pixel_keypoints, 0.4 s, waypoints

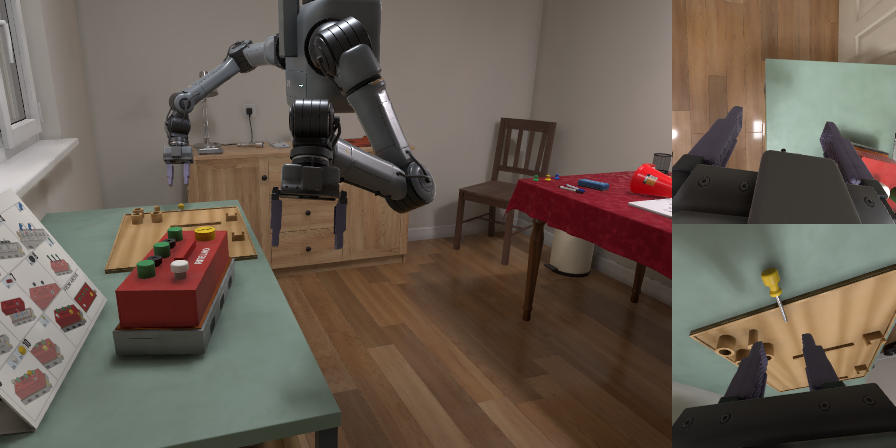R -544 -145 1760, 6 98 -19, 99 -3 12, 42. L -47 27 843, -3 99 -15, -99 -5 -15, 94. Base. Camera 511, 1 -95 -31

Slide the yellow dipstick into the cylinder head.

R343402527335450521353448525 L473418500 B500500500
